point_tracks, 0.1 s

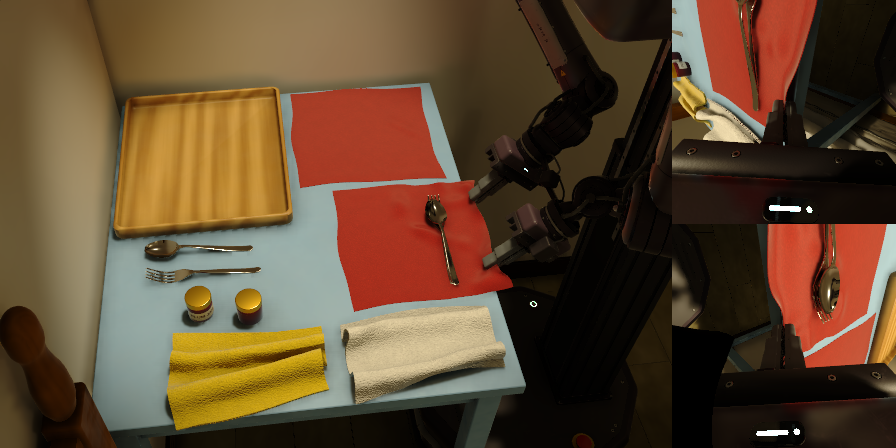R 263 -55 1400, -64 56 52, -76 -36 -54, 2. L 269 66 1301, -71 53 47, 70 41 59, 2. Base. Camera 1039, 0 -66 -75
0: (526.3, 154.0, 1.337)
1: (480.3, 195.8, 1.406)
2: (472.6, 191.4, 1.394)
10: (549.7, 224.8, 1.244)
11: (494.8, 263.6, 1.307)
12: (487.5, 258.9, 1.294)
base: (0.000, 0.000, 0.000)

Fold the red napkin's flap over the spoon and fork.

0: (522.9, 148.9, 1.326)
1: (479.6, 192.4, 1.399)
2: (470.7, 188.0, 1.387)
10: (546.3, 219.9, 1.232)
11: (494.5, 260.9, 1.300)
12: (486.1, 256.4, 1.287)
